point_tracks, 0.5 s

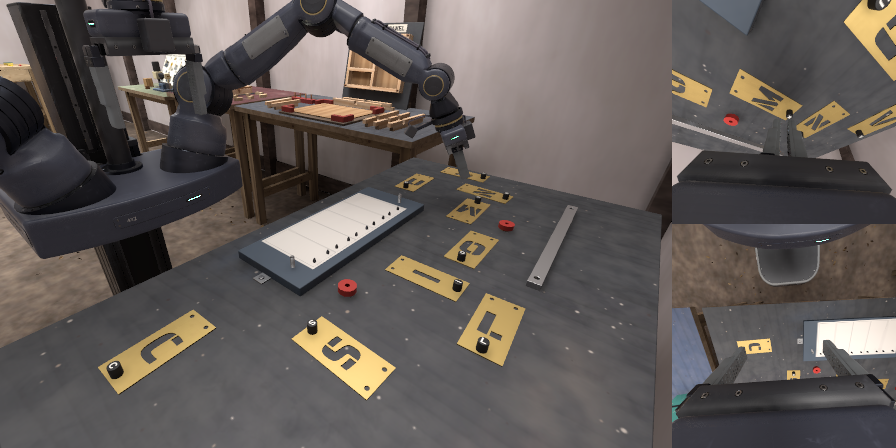R -249 -161 483, -1 88 48, 63 -37 68, 110. L 312 -126 825, 41 83 38, 16 -47 87, 9. Base. Camera 372, 0 -88 -48
0: (137.2, 11.7, 0.425)
1: (111.4, 117.9, 0.438)
2: (201.3, 104.5, 0.527)
10: (448.9, 125.1, 0.780)
11: (461.8, 169.4, 0.838)
12: (463.7, 173.4, 0.813)
base: (0.000, 0.000, 0.000)

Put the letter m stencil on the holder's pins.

0: (137.7, 11.7, 0.425)
1: (111.9, 117.9, 0.439)
2: (201.6, 104.5, 0.528)
10: (466.4, 138.4, 0.813)
11: (480.2, 180.7, 0.867)
12: (478.4, 187.5, 0.827)
